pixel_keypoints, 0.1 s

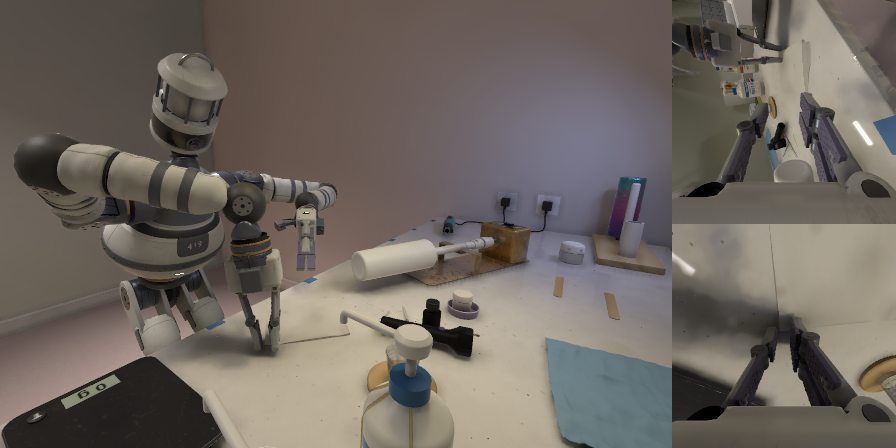R -120 194 537, 11 98 18, 99 -13 9, 16. L -71 77 741, 7 60 -80, -4 80 60, 40. Camera 337, 1 -97 -23

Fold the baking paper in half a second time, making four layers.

R419576507424675507436672505 L470501500
